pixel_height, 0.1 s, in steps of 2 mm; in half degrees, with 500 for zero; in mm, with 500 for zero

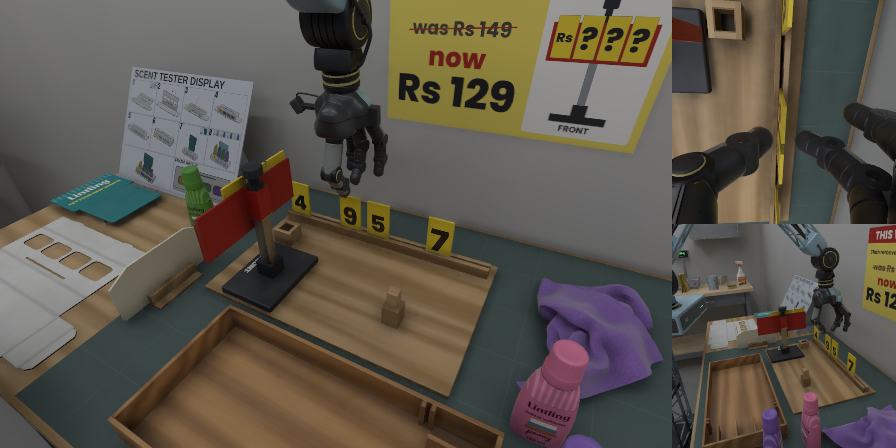R 8 360 658, 4 100 7, 51 -8 86, 20, tips 0 -23 176, 30 63 178, 0 21 178, -30 62 178. Camera 1349, -3 57 82, 100 5 0

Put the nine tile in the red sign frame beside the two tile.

R348182491500500500499t500500500i500501500m500500500r500500500
